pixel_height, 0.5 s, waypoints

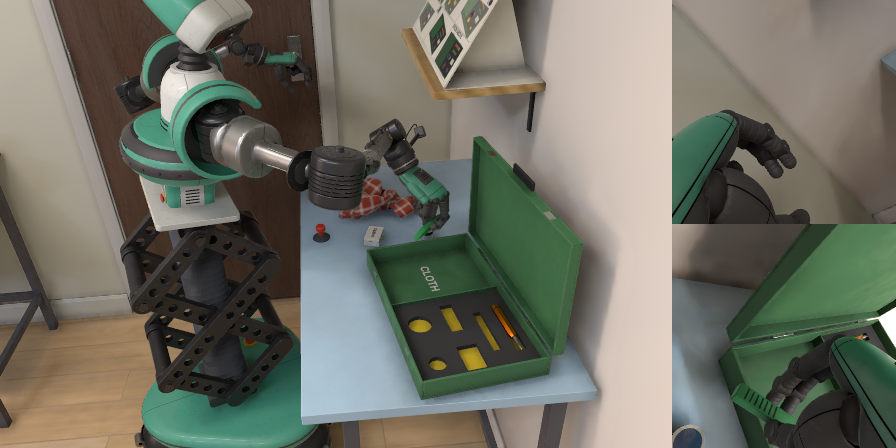R 165 767 1168, 0 100 -1, 78 -1 -63, 8, tips 15 34 124, 24 57 125, 7 57 125, -10 41 56, -22 41 51. L -157 664 1815, 38 92 5, -91 38 -13, 36, tips 15 -22 124, 24 -73 125, 6 -72 125, -10 -40 66, -21 -39 60. Base. Camera 855, -4 54 84, 100 7 0

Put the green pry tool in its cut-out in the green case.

R445258089501452500492t504524490i498488496m499489494r500502499l500500500 L299085192500500500501t500500500i500500500m500500500r500500499l500500500 B500500500
